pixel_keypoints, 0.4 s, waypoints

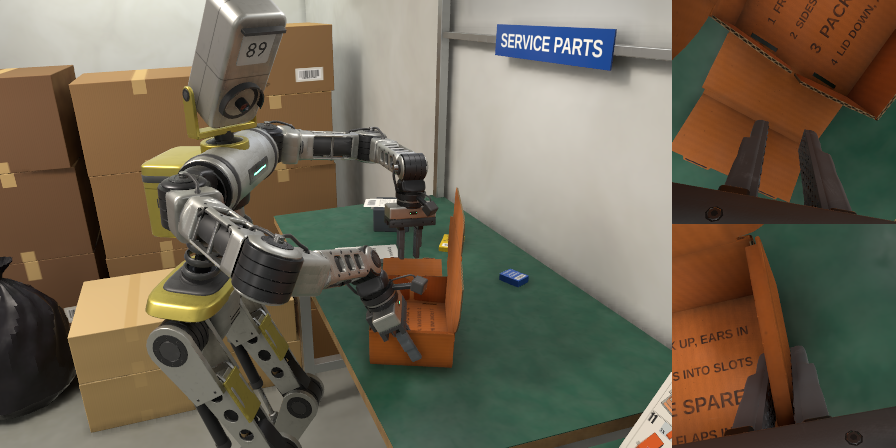R 153 248 1087, 51 82 25, -13 36 -92, 13. L 173 69 1325, 1 95 31, -98 6 -17, 26. Base. Camera 1469, -4 -93 -37

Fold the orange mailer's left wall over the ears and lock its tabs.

R547616500577683494577692505 L573453566568525551573524555 B500500500
